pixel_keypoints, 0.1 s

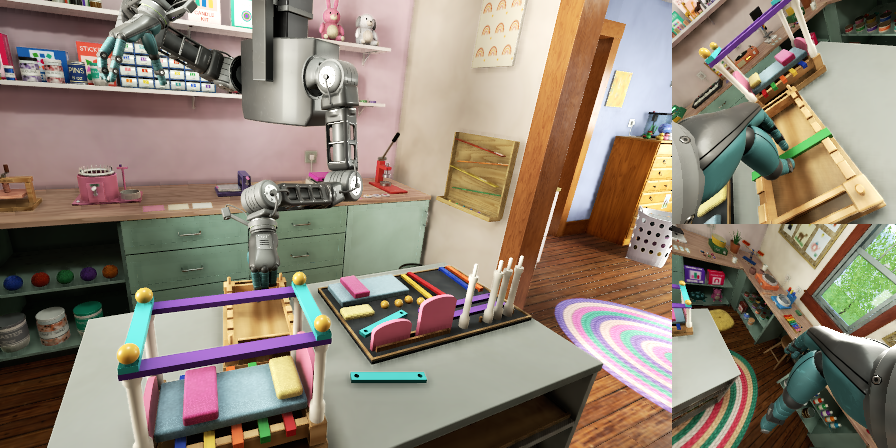R -447 -329 803, -6 94 34, -56 24 -79, 96, tips 15 -12 123, 21 106 124, 4 106 125, -13 107 122. L -177 158 810, -8 94 33, -29 -34 89, 7, tips 15 -31 123, 16 -62 125, 6 -44 65, -10 -42 58. Base. Camera 507, 6 -94 -34

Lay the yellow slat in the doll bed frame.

R295191500 L426517496425585500426596492t500501500i500498500m500502504r500501506 B500500500
